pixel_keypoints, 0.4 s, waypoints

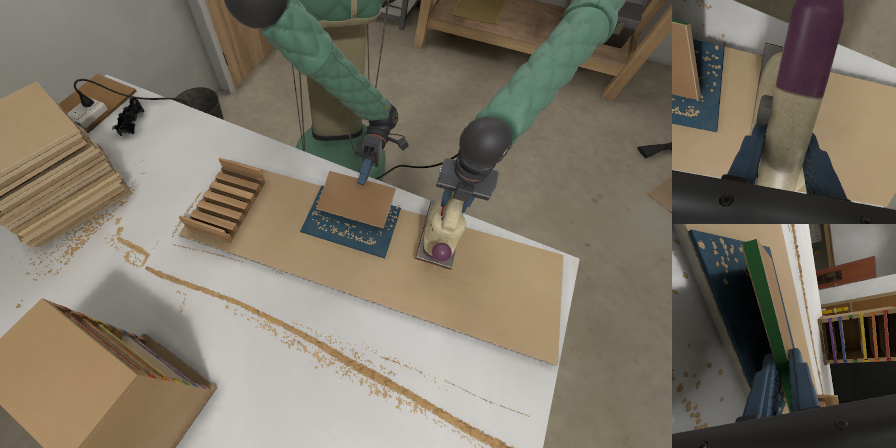R 75 -122 985, -31 94 -16, -15 -22 -96, 11. L 277 -47 802, 3 49 87, 94 29 -20, 34. Base. Camera 1669, -3 -49 -87

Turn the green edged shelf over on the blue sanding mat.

R537384508525445528523433487 L633419494627470496608463494
